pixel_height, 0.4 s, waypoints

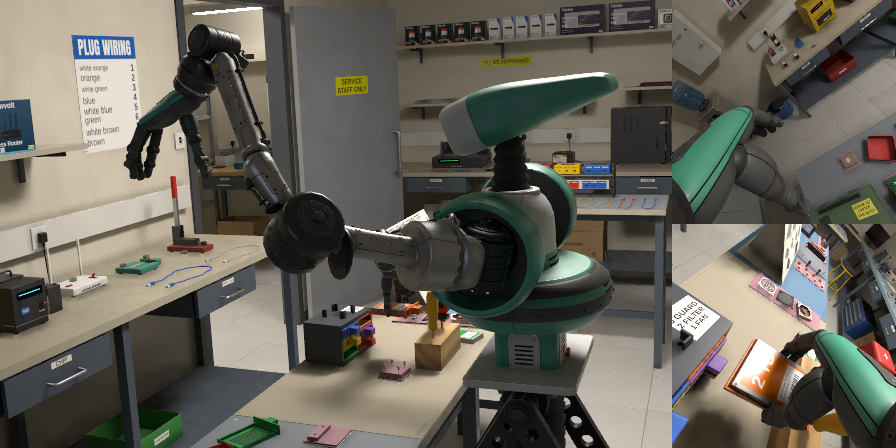R 125 622 2157, -1 100 1, 48 0 88, 70, tips 15 5 125, 23 90 126, 6 90 125, -10 43 56, -22 42 51. L -271 138 1343, 0 100 0, 92 0 -40, 96, tips 15 12 123, 21 -106 124, 4 -106 125, -13 -107 122, -28 -104 102. Base. Camera 763, -1 18 98, 100 6 0

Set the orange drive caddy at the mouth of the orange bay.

R389315113497500495485t503542492i498477498m499481497r500500500l501499501 L174170624 B500500500
